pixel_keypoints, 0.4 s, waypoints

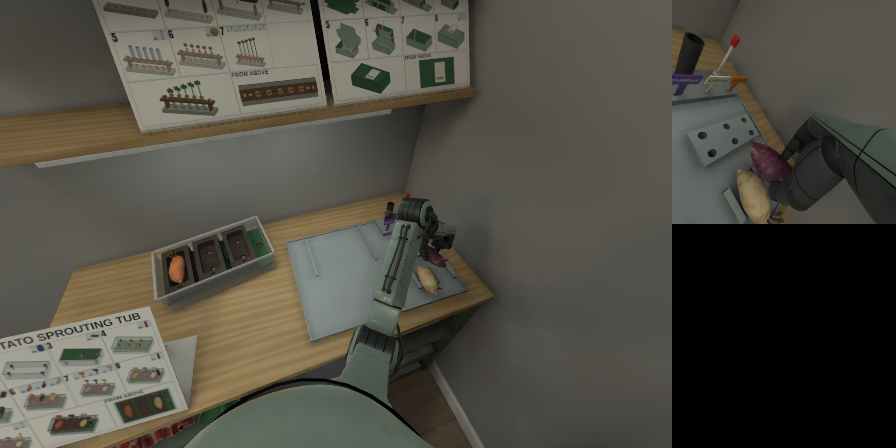R 313 91 840, 14 80 59, 79 -44 42, 22, tips 19 28 148, 20 85 150, 8 54 76, -13 51 68. Base. Camera 798, 0 -70 -71

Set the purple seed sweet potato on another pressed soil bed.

R560490475560537486563529485t502522494i503477494m500500500r500499500
